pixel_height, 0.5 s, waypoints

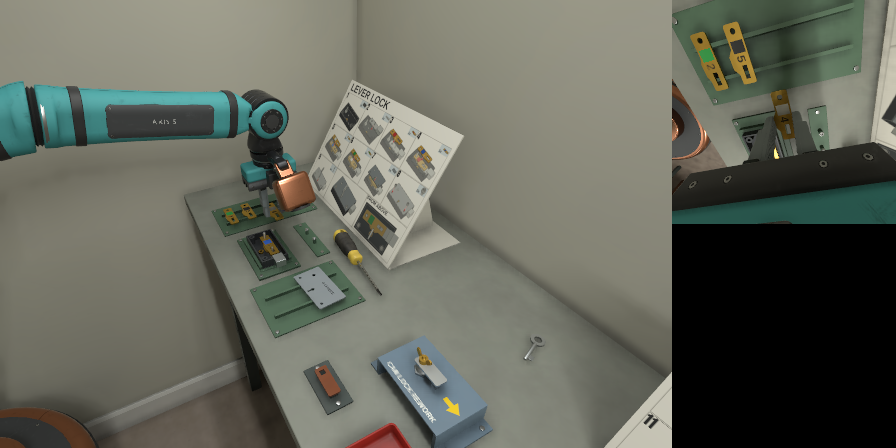R -154 515 807, 0 100 1, 88 0 48, 24. Camera 574, -1 57 82, 100 2 0

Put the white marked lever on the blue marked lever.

R267233050499500500476
